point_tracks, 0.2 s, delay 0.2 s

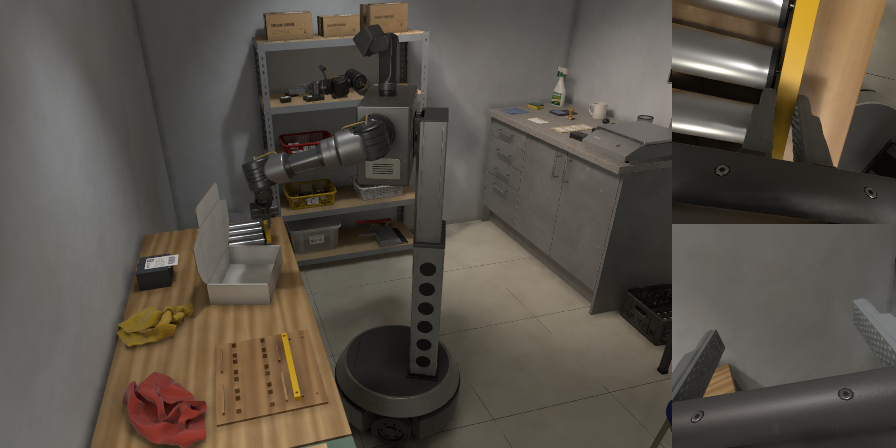R -184 -607 2198, -98 3 19, 16 -42 89, 110. L -292 7 2025, -4 69 72, 97 -14 19, 15. Base. Camera 964, -4 -89 -45
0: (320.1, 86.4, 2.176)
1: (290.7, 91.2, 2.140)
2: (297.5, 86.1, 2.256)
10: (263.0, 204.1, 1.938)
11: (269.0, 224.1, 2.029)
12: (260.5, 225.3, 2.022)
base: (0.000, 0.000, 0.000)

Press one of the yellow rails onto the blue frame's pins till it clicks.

0: (320.2, 86.5, 2.176)
1: (290.7, 91.2, 2.140)
2: (297.5, 86.2, 2.256)
10: (262.8, 203.4, 1.939)
11: (270.5, 223.5, 2.029)
12: (258.8, 225.1, 2.020)
